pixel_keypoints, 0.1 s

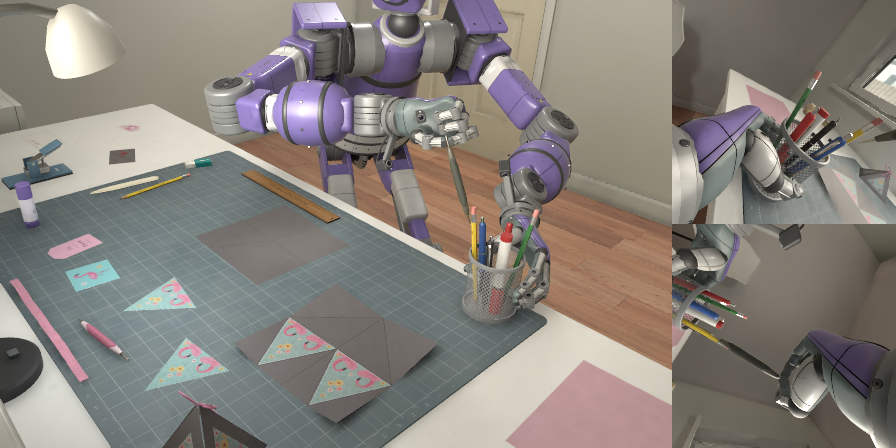R 160 -117 836, -5 40 -92, 97 -19 -13, 0, tips 18 39 107, 19 51 108, 6 45 63, -10 43 56. L 242 84 905, -75 57 -35, -62 -39 68, 76, tips 15 -3 125, 21 -95 126, 4 -93 125, -12 -93 121. Camera 559, 1 -88 -48

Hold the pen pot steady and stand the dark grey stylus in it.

R604345499609379500623375500t501505498i501493496m500500500r500500500 L705514500636563494678599506t500495500i500500500m500503500r500502500
